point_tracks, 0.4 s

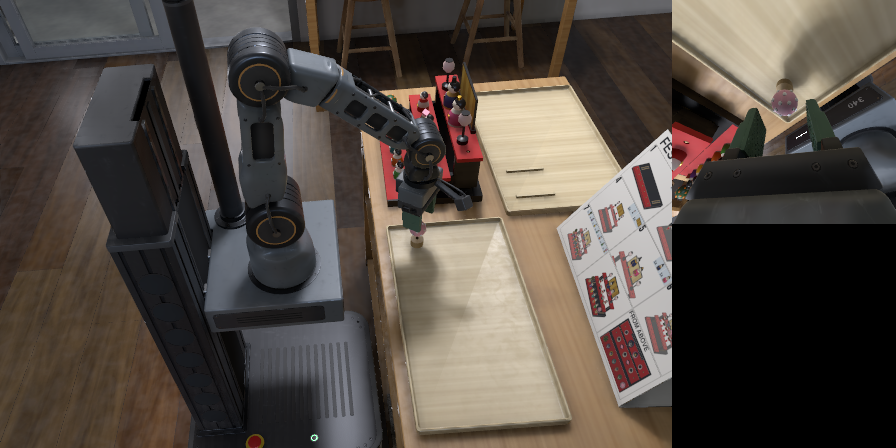R 172 -19 1218, 6 70 71, -52 63 -57, 52. Base. Camera 962, -6 -70 -72
0: (420.5, 170.0, 1.133)
1: (425.3, 203.5, 1.239)
2: (410.0, 224.9, 1.198)
base: (0.000, 0.000, 0.000)

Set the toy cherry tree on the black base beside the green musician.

0: (420.7, 171.6, 1.135)
1: (425.4, 205.0, 1.241)
2: (410.2, 226.4, 1.200)
